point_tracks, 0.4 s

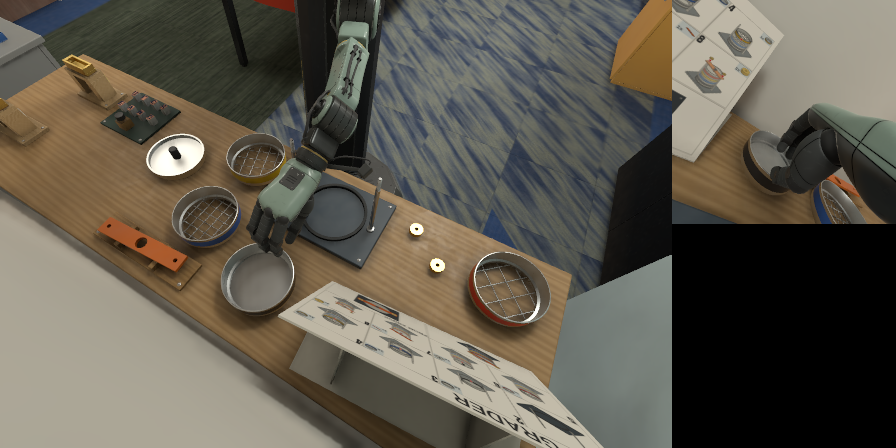R -108 38 633, -25 75 61, -53 42 -73, 25, tips 20 34 148, 27 78 150, 5 77 150, -16 78 145. Base. Camera 656, 0 -50 -87
0: (291.4, 194.0, 0.560)
1: (289.0, 236.5, 0.649)
2: (274.7, 246.7, 0.617)
3: (0.020, 0.034, 0.148)
4: (0.027, 0.078, 0.150)
5: (0.005, 0.077, 0.150)
6: (-0.016, 0.078, 0.145)
base: (0.000, 0.000, 0.000)

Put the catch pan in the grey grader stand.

0: (293.6, 204.7, 0.594)
1: (289.2, 245.0, 0.679)
2: (279.5, 252.2, 0.655)
3: (0.020, 0.040, 0.148)
4: (0.027, 0.072, 0.150)
5: (0.005, 0.069, 0.150)
6: (-0.016, 0.070, 0.146)
